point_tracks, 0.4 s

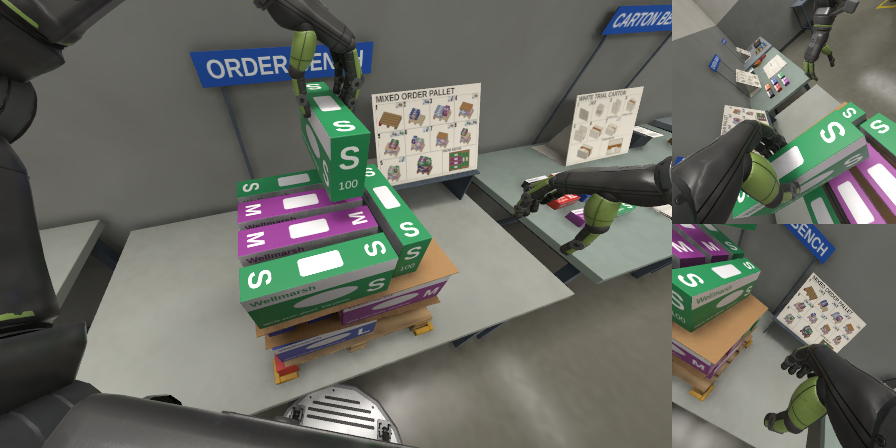R 346 6 373, 0 68 73, -32 -70 65, 68, tips 15 5 125, 21 88 126, 4 88 125, -13 89 122, -28 91 109. L -13 -182 349, -1 69 73, -96 20 -20, 46, tips 14 -15 124, 22 -76 126, 4 -76 126, -13 -76 122, -27 -74 109. Base. Camera 656, 0 -68 -73
0: (607.4, 163.8, 0.285)
1: (569.4, 247.2, 0.344)
2: (520.5, 209.4, 0.401)
3: (0.015, 0.005, 0.125)
4: (0.021, 0.088, 0.126)
5: (0.004, 0.088, 0.125)
6: (-0.013, 0.089, 0.122)
7: (-0.028, 0.091, 0.109)
10: (324.3, -3.7, 0.261)
11: (305.5, 108.1, 0.342)
12: (346.7, 103.9, 0.355)
13: (0.014, -0.015, 0.124)
14: (0.022, -0.076, 0.126)
15: (0.004, -0.076, 0.126)
16: (-0.013, -0.076, 0.122)
17: (-0.027, -0.074, 0.109)
base: (0.000, 0.000, 0.000)

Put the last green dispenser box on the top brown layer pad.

0: (607.3, 164.4, 0.285)
1: (569.6, 247.7, 0.344)
2: (520.5, 209.8, 0.401)
7: (-0.027, 0.091, 0.108)
10: (416.2, -13.7, 0.248)
11: (379.0, 104.7, 0.330)
12: (410.3, 101.2, 0.340)
13: (0.014, -0.050, 0.114)
14: (0.021, -0.058, 0.122)
15: (0.004, -0.064, 0.123)
16: (-0.012, -0.070, 0.121)
17: (-0.026, -0.071, 0.109)
